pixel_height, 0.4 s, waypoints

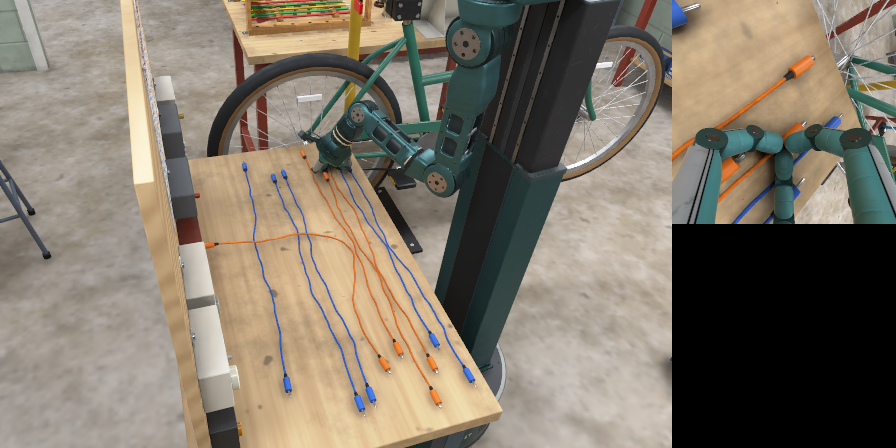R 17 930 1316, -16 83 53, 70 -28 65, 7, tips 0 -11 137, 10 6 137, -12 7 137. Base. Camera 938, 3 66 75, 100 -5 0

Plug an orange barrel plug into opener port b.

R325164005500500500493t500505496i493496496m507496495 B500500500
